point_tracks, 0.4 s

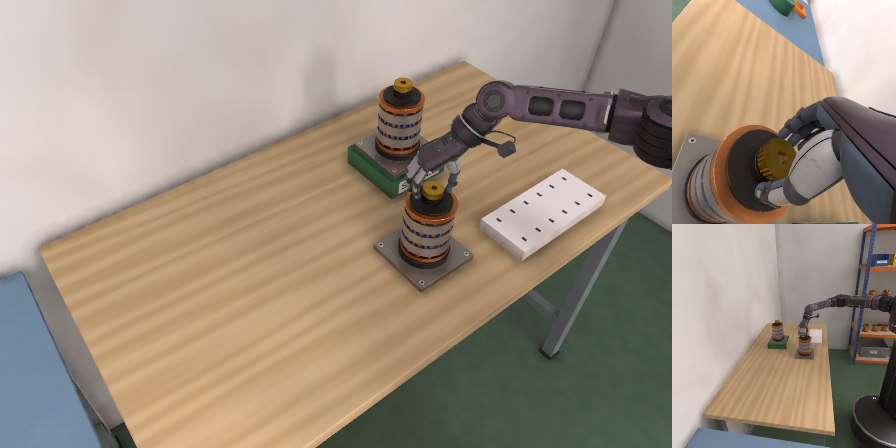R 183 -65 1045, 0 69 72, -98 16 -15, 50, tips 13 8 104, 17 71 105, 3 71 105, -10 71 102, -23 70 93. Base. Camera 891, 0 -69 -72
0: (440.8, 137.4, 0.958)
1: (449.8, 186.0, 1.050)
2: (414.3, 191.5, 1.040)
3: (0.013, 0.008, 0.104)
4: (0.017, 0.071, 0.105)
5: (0.003, 0.071, 0.105)
6: (-0.010, 0.071, 0.102)
7: (-0.023, 0.070, 0.093)
base: (0.000, 0.000, 0.000)

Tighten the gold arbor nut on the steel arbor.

0: (441.0, 138.0, 0.959)
1: (447.8, 186.9, 1.050)
2: (416.9, 191.7, 1.041)
3: (0.013, 0.013, 0.104)
4: (0.018, 0.066, 0.105)
5: (0.003, 0.066, 0.105)
6: (-0.010, 0.066, 0.102)
7: (-0.023, 0.071, 0.092)
